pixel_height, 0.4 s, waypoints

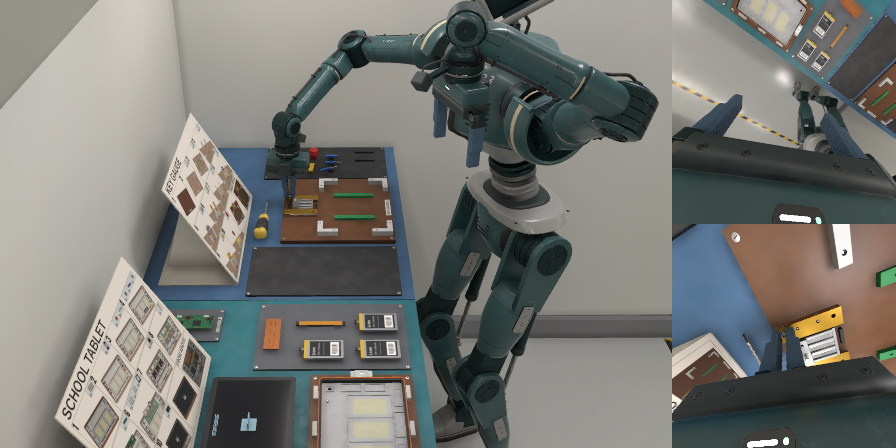R -134 1077 1884, 0 100 0, 99 0 -16, 7. L 202 588 1192, 0 100 0, -34 0 94, 110. Base. Camera 1109, 0 53 85, 100 0 0

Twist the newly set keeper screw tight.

R288192032500534500515 L455144521 B500500500
